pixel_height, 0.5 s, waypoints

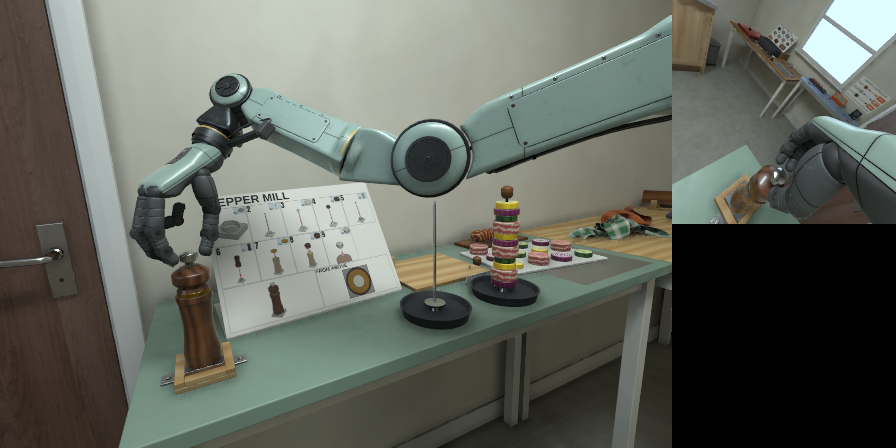R -237 118 486, 0 100 0, -70 0 -71, 35, tips 19 29 149, 31 83 150, 8 83 150, -13 49 79. Base. Camera 325, -1 19 98, 100 6 0

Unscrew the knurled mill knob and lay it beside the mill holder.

R186248206500574500501t500499500i500500500m500500500r500500500 B500500500
